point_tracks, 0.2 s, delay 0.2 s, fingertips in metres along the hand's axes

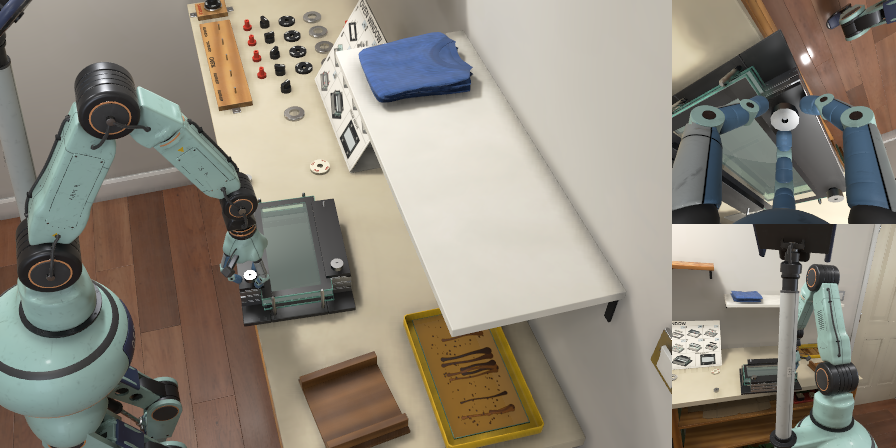R -190 115 1813, 3 68 73, -67 -53 53, 37, tips 0 -26 147, 23 14 147, -23 13 146. Base. Camera 1491, -3 -68 -73
0: (243.3, 238.6, 1.725)
1: (257.4, 281.7, 1.798)
2: (241.9, 267.5, 1.828)
3 thumb: (0.000, -0.026, 0.147)
4 index: (0.023, 0.014, 0.147)
5 middle: (-0.023, 0.013, 0.146)
base: (0.000, 0.000, 0.000)

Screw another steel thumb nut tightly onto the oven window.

0: (243.4, 238.6, 1.725)
1: (262.1, 274.0, 1.813)
2: (237.0, 275.0, 1.813)
